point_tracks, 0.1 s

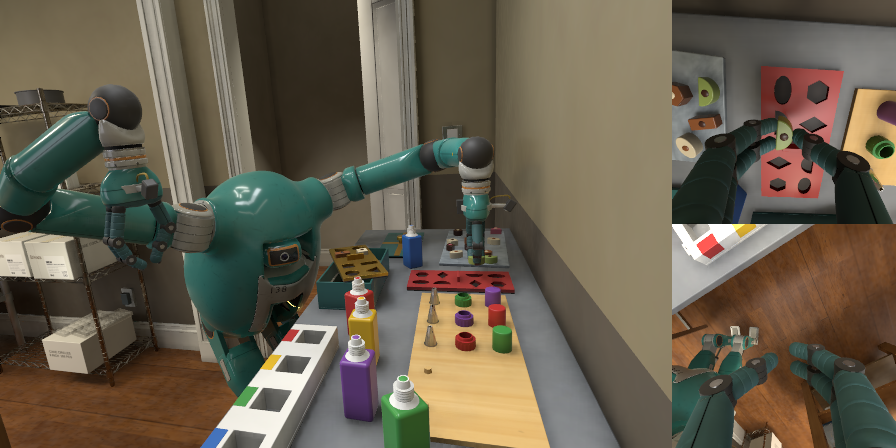R -311 55 662, 9 97 23, -65 23 -72, 12, tips 0 -15 145, 12 14 146, -12 14 147. L 324 73 932, 9 97 23, -27 25 -93, 14, tips 0 17 145, 12 -14 147, -12 -15 147. Base. Camera 378, -9 -97 -23
0: (130.3, 183.7, 0.634)
1: (154.7, 253.5, 0.674)
2: (135.3, 259.1, 0.651)
3: (0.000, -0.015, 0.145)
4: (0.012, 0.014, 0.146)
5: (-0.012, 0.014, 0.147)
10: (475.1, 203.7, 0.904)
11: (475.9, 257.1, 0.915)
12: (475.1, 252.3, 0.948)
13: (0.000, 0.017, 0.145)
14: (0.012, -0.014, 0.147)
15: (-0.012, -0.015, 0.147)
base: (0.000, 0.000, 0.000)

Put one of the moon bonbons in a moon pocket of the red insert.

0: (130.3, 183.5, 0.635)
1: (154.6, 253.3, 0.674)
2: (135.5, 258.9, 0.651)
10: (474.9, 204.6, 0.906)
11: (475.7, 256.9, 0.923)
12: (475.2, 254.2, 0.942)
13: (0.000, 0.011, 0.144)
14: (0.012, -0.008, 0.146)
15: (-0.012, -0.010, 0.146)
